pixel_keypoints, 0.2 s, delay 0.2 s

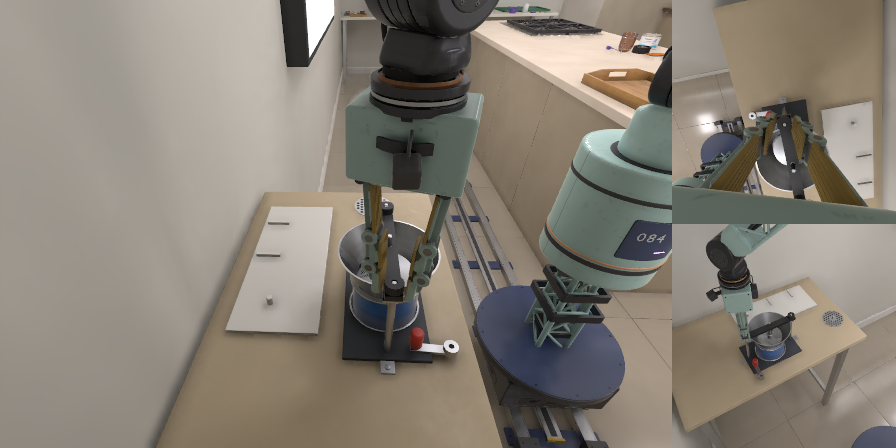R 82 73 466, 2 80 60, -93 -21 31, 34. Camera 527, -2 -80 -60

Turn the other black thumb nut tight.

R567470501576571530541583471
